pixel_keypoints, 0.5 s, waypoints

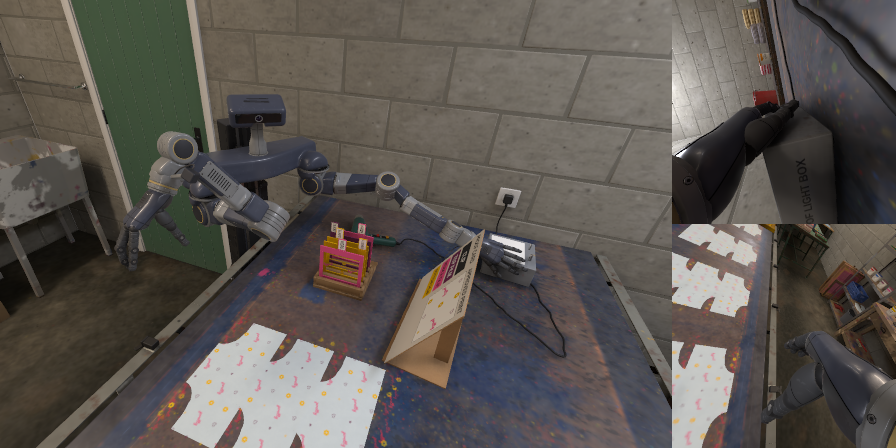R -395 64 737, 9 89 46, -69 39 -62, 96, tips 15 -12 123, 21 106 124, 4 106 125, -13 107 122, -28 104 102. L 627 137 1262, 73 26 64, -53 -37 76, 30, tips 69 -88 87, 32 -124 113, 8 -143 112, -20 -119 117, -43 -101 101. Base. Camera 790, 5 -86 -51

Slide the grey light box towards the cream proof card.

R304467502348524501296558501t500500500 L643532527651538525659543535t500500499i496511505m492545519r501501500l500500500 B500500500
